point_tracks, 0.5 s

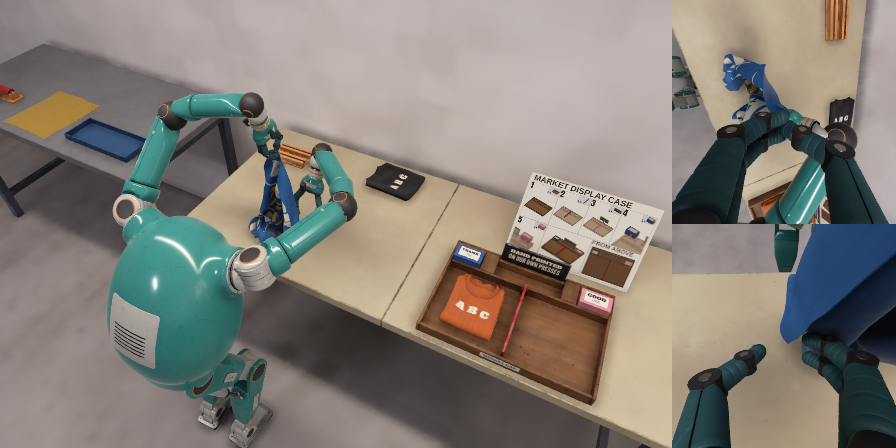R -118 -36 1806, -30 91 30, -87 -38 30, 39, tips 0 -29 146, 12 28 147, -12 28 147. L -204 -240 1643, 17 45 88, 60 -75 26, 0, tips 0 4 143, 12 -3 145, -12 -6 146. Base. Camera 2176, -1 -71 -71
0: (312.1, 182.5, 1.771)
1: (309.7, 216.2, 1.797)
2: (295.9, 210.0, 1.815)
3: (0.000, -0.029, 0.146)
4: (0.012, 0.028, 0.147)
5: (-0.012, 0.028, 0.147)
10: (262.7, 128.3, 1.538)
11: (275.6, 148.4, 1.646)
12: (271.7, 152.7, 1.640)
13: (0.000, 0.004, 0.143)
14: (0.012, -0.003, 0.145)
15: (-0.012, -0.006, 0.146)
base: (0.000, 0.000, 0.000)

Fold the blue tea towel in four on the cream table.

0: (312.1, 182.5, 1.771)
1: (309.8, 216.2, 1.797)
2: (295.8, 210.0, 1.815)
10: (262.7, 128.4, 1.538)
11: (275.6, 148.5, 1.646)
12: (271.7, 152.8, 1.640)
13: (0.000, -0.002, 0.140)
14: (0.012, 0.001, 0.143)
15: (-0.012, 0.000, 0.143)
